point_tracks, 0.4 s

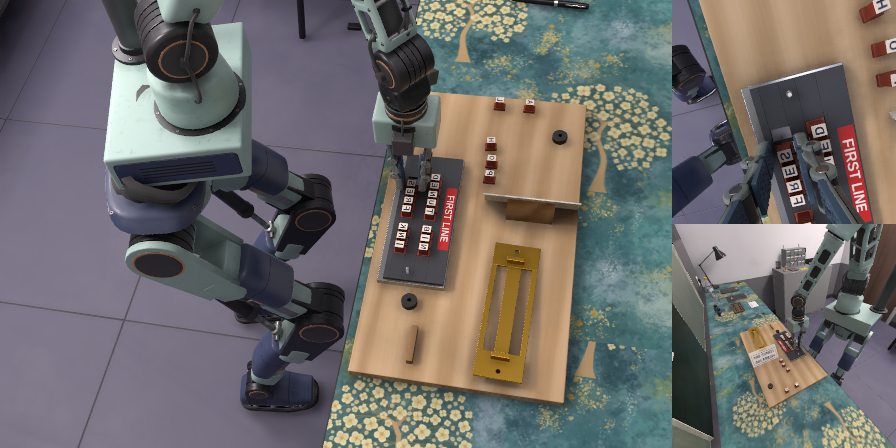R 125 -77 1474, 11 53 84, 97 11 -20, 24. Camera 1270, -11 -53 -84
0: (407.2, 131.8, 1.373)
1: (397.2, 175.2, 1.478)
2: (423.8, 177.8, 1.469)

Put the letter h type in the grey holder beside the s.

0: (408.7, 124.3, 1.360)
1: (398.6, 168.7, 1.465)
2: (425.5, 171.1, 1.457)
